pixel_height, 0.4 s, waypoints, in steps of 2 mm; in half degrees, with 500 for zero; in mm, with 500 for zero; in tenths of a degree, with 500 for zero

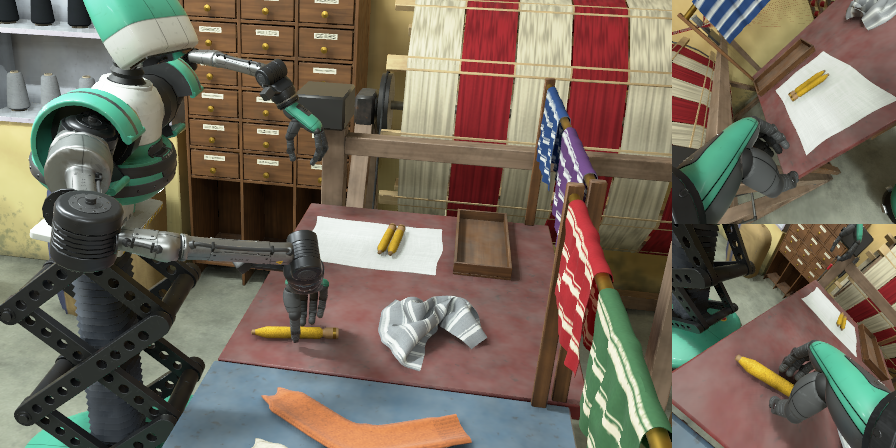R -50 687 1149, 0 100 0, -1 0 100, 40, tips 15 20 124, 21 74 125, 4 75 125, -13 75 122, -28 77 109. L -64 554 1745, -9 100 2, -98 -9 18, 36, tips 15 -21 124, 21 -72 125, 4 -72 125, -13 -73 122, -28 -75 110. Base. Camera 1513, 1 39 92, 100 -3 0

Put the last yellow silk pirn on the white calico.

R295328411500500500499t500502500i500498500m500498500r500498500l500498500 L302157479500500500501t499500500i500501500l500500500 B500500500
